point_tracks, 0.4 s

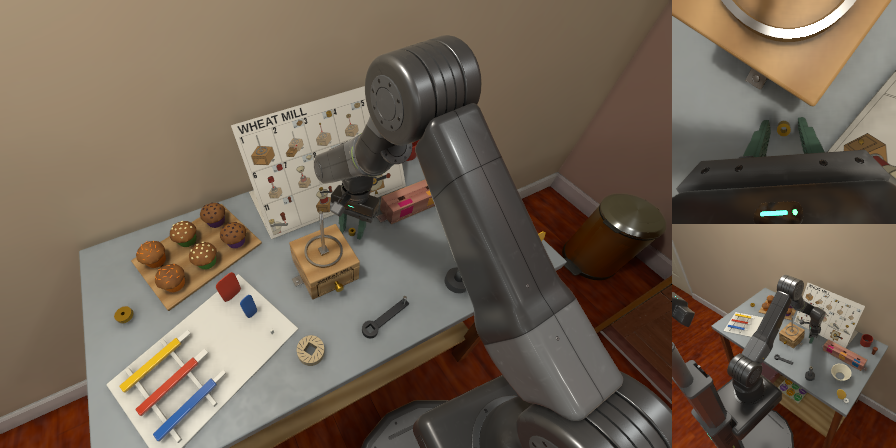R 41 18 936, -4 70 71, -90 -34 28, 39. Base. Camera 764, -1 -62 -79
0: (354.3, 195.1, 0.851)
1: (360.9, 233.6, 0.928)
2: (340.4, 225.9, 0.944)
base: (0.000, 0.000, 0.000)

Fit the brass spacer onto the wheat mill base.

0: (364.4, 189.8, 0.867)
1: (359.5, 234.4, 0.922)
2: (342.6, 222.2, 0.947)
